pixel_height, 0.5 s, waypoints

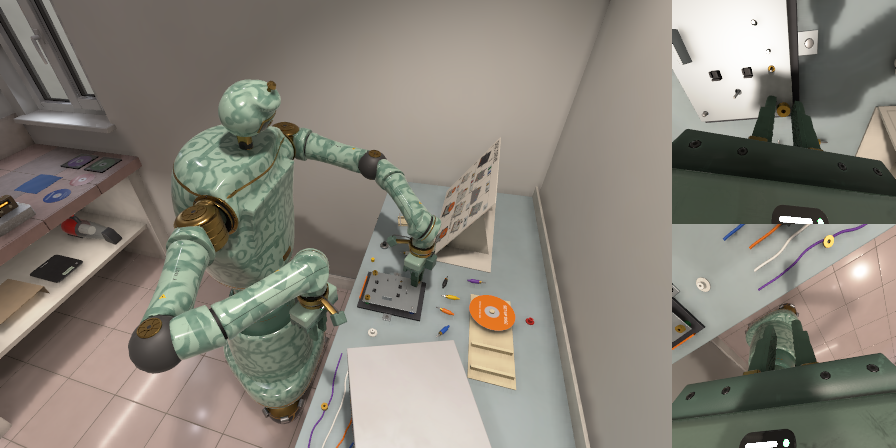R -81 723 493, -1 100 0, -59 0 -81, 21. L 201 821 729, 0 100 0, 59 0 81, 21. Base. Camera 857, -3 63 78, 100 5 0

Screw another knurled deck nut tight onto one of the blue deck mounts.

R317330134 L416279035500511500488 B500500500
